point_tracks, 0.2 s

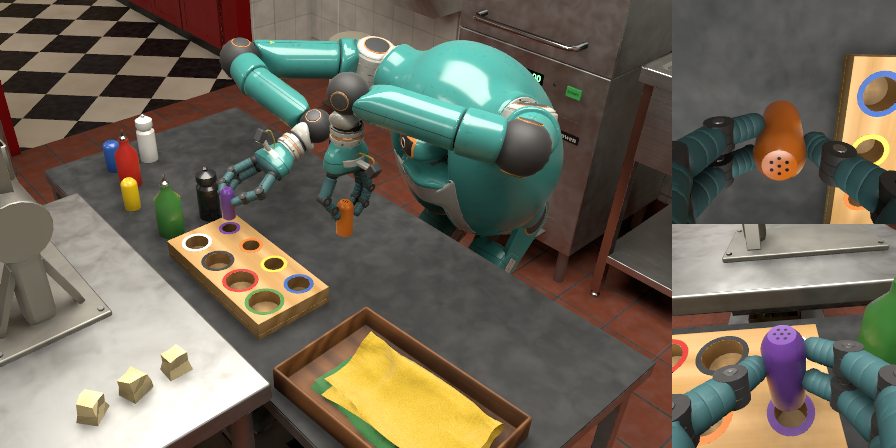R -210 -56 1451, -72 64 -26, -63 -44 65, 21, tips 0 -19 145, 12 20 147, -12 19 146. L 16 -27 1340, -2 82 57, -78 34 -52, 24, tips 0 20 145, 12 -20 146, -12 -22 146. Base. Camera 902, 0 -82 -57
0: (275.1, 158.6, 1.482)
1: (236.6, 199.7, 1.438)
2: (225.8, 191.3, 1.465)
3: (0.000, -0.019, 0.145)
4: (0.012, 0.020, 0.147)
5: (-0.012, 0.019, 0.146)
10: (345.3, 152.2, 1.271)
11: (334.4, 212.4, 1.329)
12: (352.7, 204.6, 1.351)
13: (0.000, 0.020, 0.145)
14: (0.012, -0.020, 0.146)
15: (-0.012, -0.022, 0.146)
base: (0.000, 0.000, 0.000)

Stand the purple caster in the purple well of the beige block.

0: (274.5, 164.2, 1.487)
1: (234.1, 203.7, 1.448)
2: (227.2, 198.3, 1.465)
3: (0.000, -0.004, 0.139)
4: (0.012, 0.007, 0.142)
5: (-0.012, 0.008, 0.143)
10: (345.3, 152.2, 1.271)
11: (337.6, 211.1, 1.333)
12: (349.7, 205.9, 1.348)
13: (0.000, 0.011, 0.142)
14: (0.012, -0.012, 0.144)
15: (-0.012, -0.013, 0.143)
